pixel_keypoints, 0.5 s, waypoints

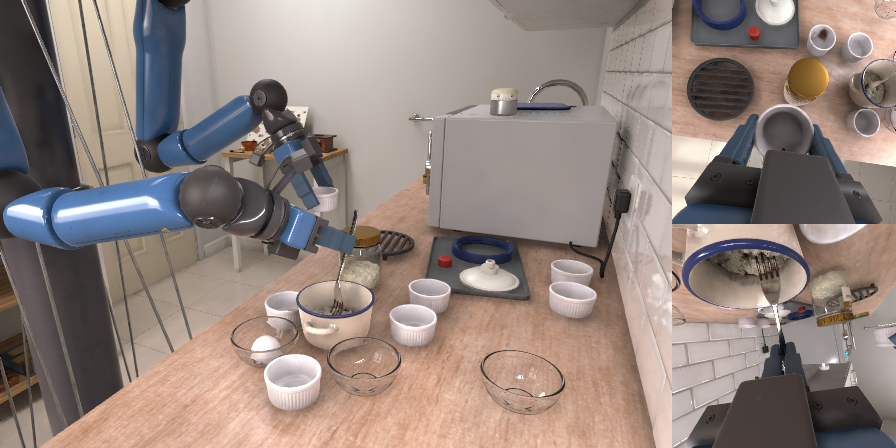R 11 27 705, 75 27 60, -55 -24 80, 9. L -31 -54 929, 47 88 5, -44 28 -85, 71. Base. Camera 391, -2 -95 -31

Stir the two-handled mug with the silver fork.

R453491506520525510512520500 L454379499473465504492451494 B499500500
